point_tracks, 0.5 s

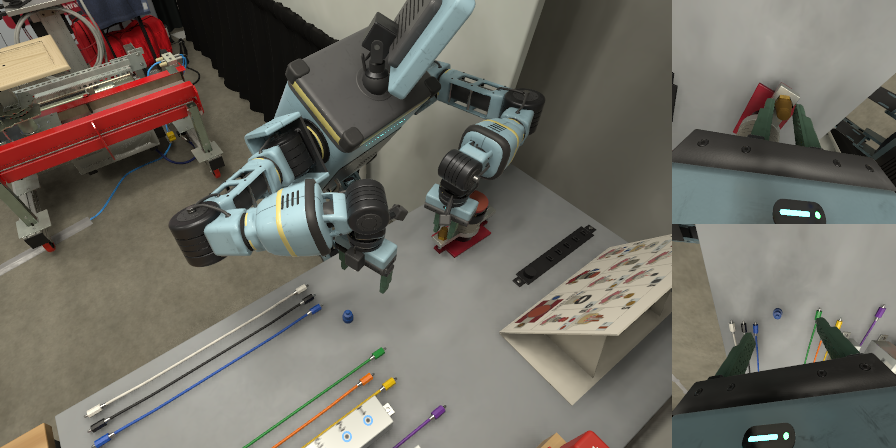R 59 105 827, 4 64 77, 79 45 -41, 86. L 275 16 1019, 4 64 77, -81 -43 40, 27. Base. Camera 884, -4 -64 -77
0: (364.7, 238.0, 0.735)
1: (343.0, 261.1, 0.849)
2: (385.1, 286.9, 0.805)
10: (451.5, 196.9, 0.927)
11: (434.6, 225.3, 1.028)
12: (451.5, 233.4, 1.010)
base: (0.000, 0.000, 0.000)

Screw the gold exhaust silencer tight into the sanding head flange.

0: (364.7, 238.2, 0.735)
1: (342.9, 261.2, 0.849)
2: (385.1, 287.1, 0.805)
10: (451.5, 197.1, 0.927)
11: (432.5, 227.0, 1.025)
12: (453.1, 231.9, 1.013)
